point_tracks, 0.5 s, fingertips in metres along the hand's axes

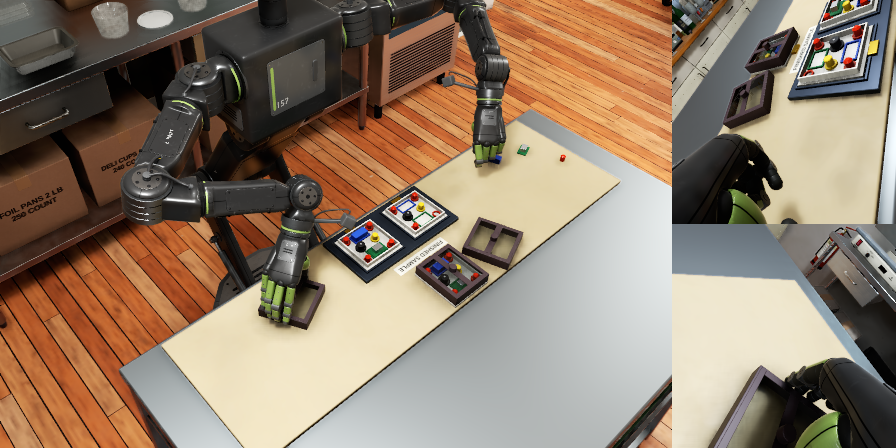R -86 149 1367, 0 70 72, -34 67 -66, 96, tips 15 -12 123, 21 106 124, 4 106 126, -12 106 122, -28 100 105. L 349 -160 1650, 0 70 72, 7 -72 70, 16, tips 17 -25 107, 17 -69 108, 6 -44 74, -10 -40 66, -22 -39 59. Base. Camera 1122, 0 -70 -72
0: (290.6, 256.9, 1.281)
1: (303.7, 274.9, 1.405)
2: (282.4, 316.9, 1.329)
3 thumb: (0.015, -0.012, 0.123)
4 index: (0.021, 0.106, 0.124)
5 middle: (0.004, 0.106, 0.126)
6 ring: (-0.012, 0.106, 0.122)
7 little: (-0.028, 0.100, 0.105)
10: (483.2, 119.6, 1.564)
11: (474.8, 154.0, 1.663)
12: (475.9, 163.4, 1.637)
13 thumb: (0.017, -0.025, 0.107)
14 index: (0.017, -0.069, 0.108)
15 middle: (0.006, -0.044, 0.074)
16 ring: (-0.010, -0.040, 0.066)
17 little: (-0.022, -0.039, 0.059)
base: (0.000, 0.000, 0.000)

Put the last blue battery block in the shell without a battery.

0: (290.4, 257.0, 1.281)
1: (303.0, 276.1, 1.403)
2: (283.0, 315.6, 1.332)
3 thumb: (0.015, -0.004, 0.125)
4 index: (0.021, 0.103, 0.126)
5 middle: (0.004, 0.104, 0.126)
6 ring: (-0.013, 0.103, 0.122)
7 little: (-0.029, 0.100, 0.105)
10: (500.2, 115.6, 1.600)
11: (493.5, 149.8, 1.697)
12: (489.8, 158.2, 1.674)
14 index: (0.016, -0.069, 0.108)
16 ring: (-0.010, -0.040, 0.065)
17 little: (-0.021, -0.039, 0.059)
